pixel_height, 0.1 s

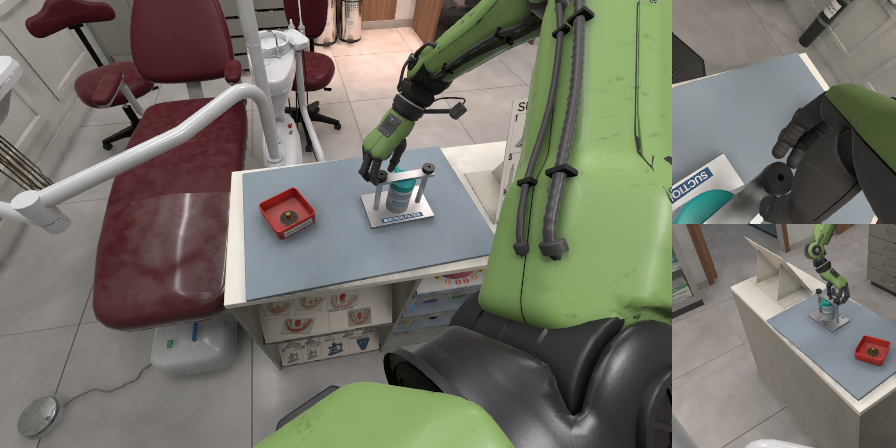R 105 474 487, 4 99 11, -80 10 -59, 35, tips 16 21 124, 24 72 125, 6 71 125, -10 40 63. Base. Camera 630, 0 81 59, 100 0 0

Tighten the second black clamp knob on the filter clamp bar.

R381172154497467499499t500500500i500499500m500501500r500500503 B500500500
